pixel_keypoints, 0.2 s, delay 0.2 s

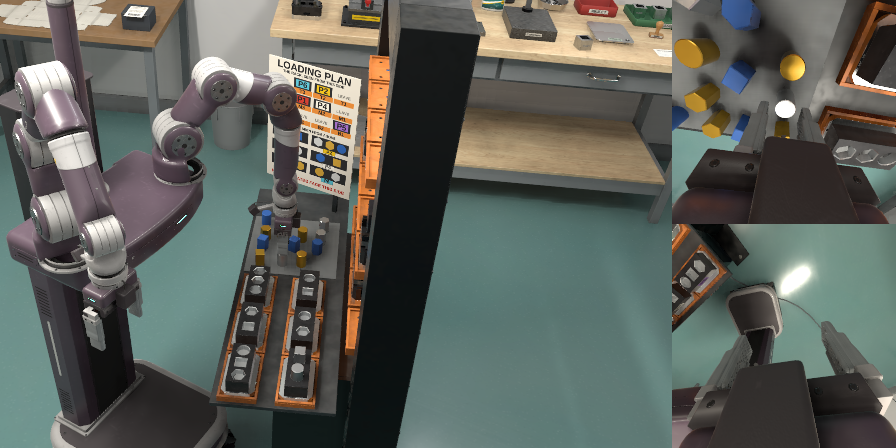R -424 197 1408, -7 79 61, -47 51 -72, 94. L -153 62 2115, -7 79 61, -5 60 -79, 40. Base. Camera 1399, 7 -79 -60

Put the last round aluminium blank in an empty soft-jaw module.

R274581500301624500261677500 L447495509 B500500500
